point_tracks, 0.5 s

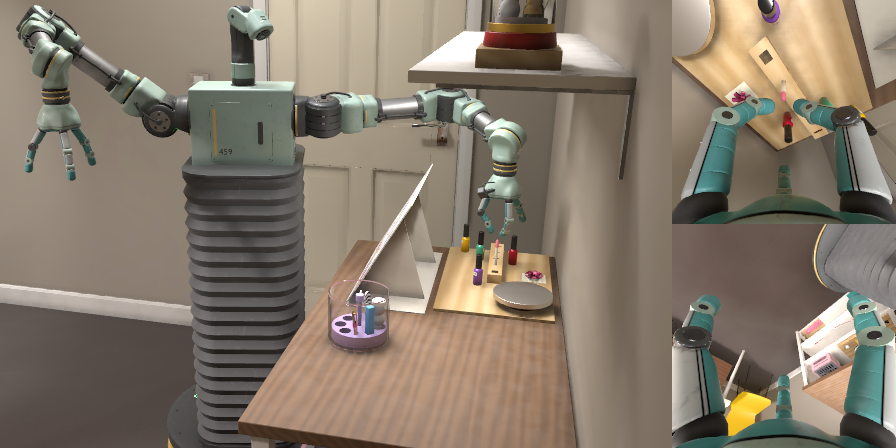R -632 -132 1672, -1 95 31, 100 0 0, 142, tips 0 -82 147, 71 41 147, -71 41 147. L 429 14 1883, -1 95 31, -95 -11 30, 80, tips 0 21 146, 18 -10 147, -89 -51 135. Base. Camera 730, 1 -95 -31
0: (57.3, 114.7, 1.634)
1: (28.4, 166.0, 1.671)
2: (98.2, 166.3, 1.672)
3: (0.000, -0.082, 0.147)
4: (0.071, 0.041, 0.147)
5: (-0.071, 0.041, 0.147)
10: (502.6, 184.1, 1.846)
11: (479.6, 226.3, 1.898)
12: (518.3, 230.5, 1.868)
13: (0.000, 0.021, 0.146)
14: (0.018, -0.010, 0.147)
15: (-0.089, -0.051, 0.135)
base: (0.000, 0.000, 0.000)

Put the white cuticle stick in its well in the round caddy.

0: (57.3, 114.7, 1.634)
1: (28.3, 166.0, 1.671)
2: (98.2, 166.3, 1.672)
10: (501.8, 193.9, 1.855)
11: (479.1, 235.8, 1.907)
12: (517.7, 239.9, 1.877)
14: (0.018, -0.011, 0.147)
15: (-0.088, -0.051, 0.136)
